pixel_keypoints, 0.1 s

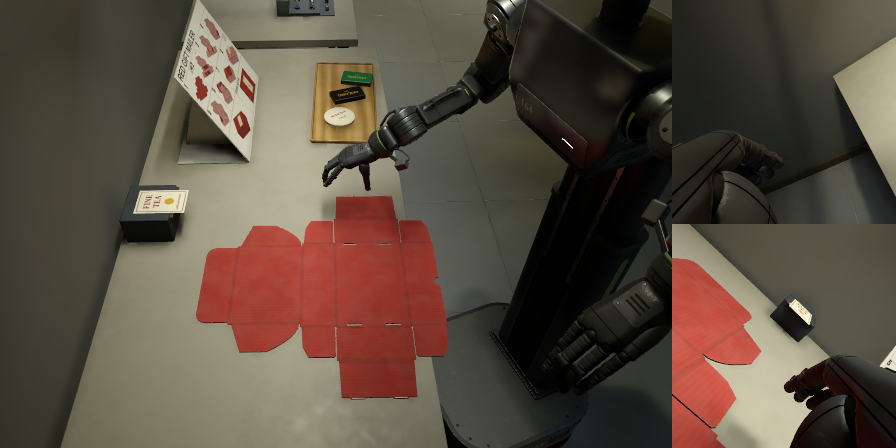R 26 -92 1335, -19 69 70, -98 -11 -15, 81, tips 13 -10 103, 18 89 104, 3 90 105, -11 90 102, -24 88 86. L 282 145 638, -1 69 72, 93 -27 27, 81, tips 13 10 103, 18 -89 104, 3 -90 105, -11 -90 102, -24 -88 86. Base. Camera 991, 1 -70 -72

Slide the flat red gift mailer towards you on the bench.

R521380501532444501490436501t500500500i500500500m500500500r500500500l500500500 L790594500 B500500500
